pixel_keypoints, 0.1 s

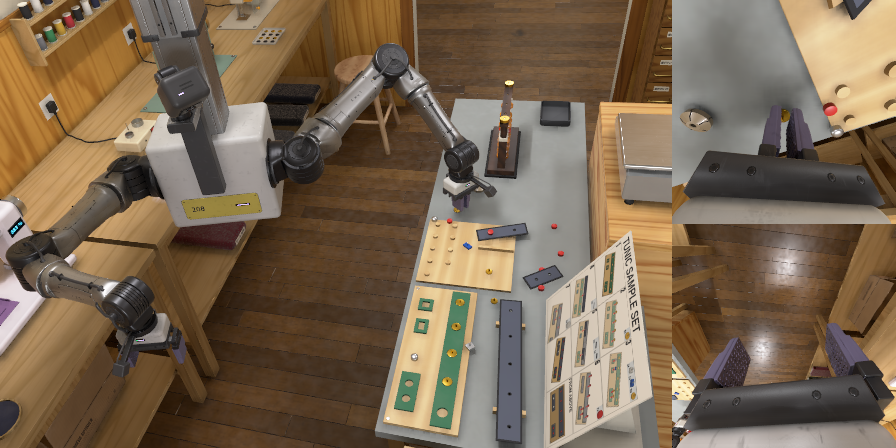R -377 275 1280, 12 74 66, -99 10 8, 94. L 371 -61 1812, 12 74 66, -81 46 -36, 11. Base. Camera 1243, -12 -74 -66

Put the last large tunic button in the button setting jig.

R302639500 L623425505 B500500500
